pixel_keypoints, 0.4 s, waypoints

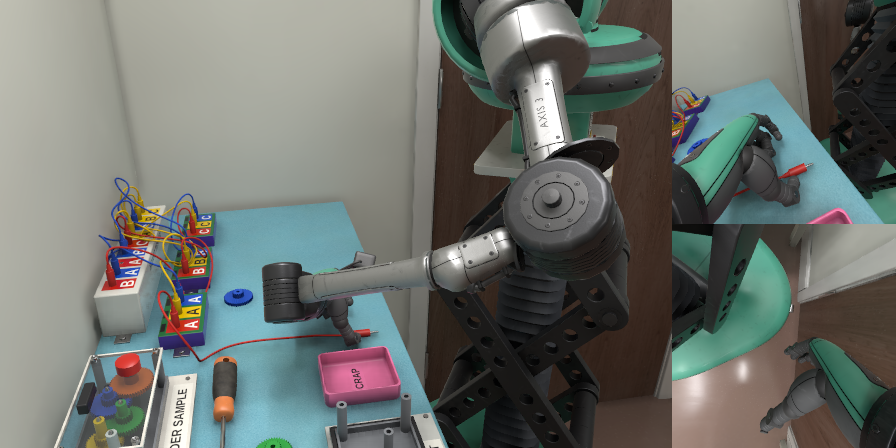R 481 298 1392, 66 75 8, -62 48 63, 96, tips 15 -12 123, 21 106 124, 4 106 125, -13 107 122, -28 104 102. L 26 149 871, 45 68 57, 11 59 -80, 40, tips 15 -9 117, 15 -84 116, 6 -43 74, -10 -40 66, -21 -39 60. Base. Camera 1319, -3 -91 -42

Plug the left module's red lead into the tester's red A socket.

Rt500500500i500500500m500500500r500500500 L482577506520671502516639493t501491489i501509492m500500499r500500500l500500500 B500500500
